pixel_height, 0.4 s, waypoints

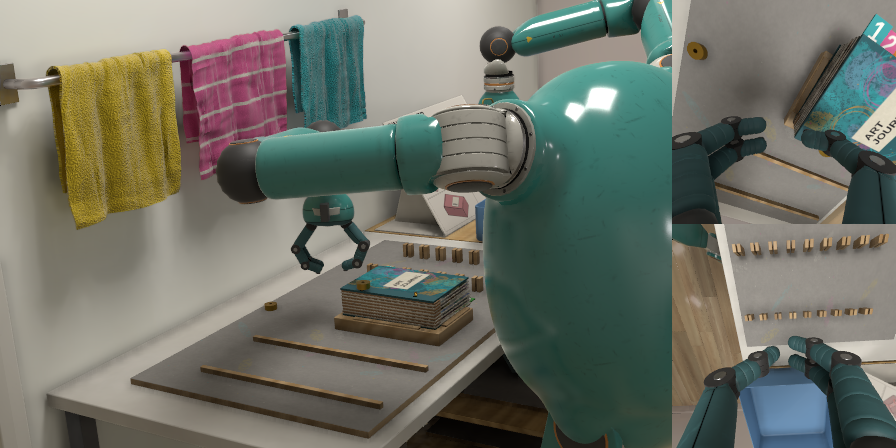R 299 429 1959, -1 100 -1, -84 0 54, 8, tips 0 -13 145, 12 13 147, -12 12 146. L -46 544 1696, 0 100 -1, 99 0 -15, 34, tips 0 26 129, 12 -25 131, -12 -25 131. Base. Camera 655, -2 26 97, 100 7 0

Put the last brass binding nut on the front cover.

R500163226500500500501t500500500i500500500m500500500 L316274097500416501499t500500500i500499500m500500500 B500500500
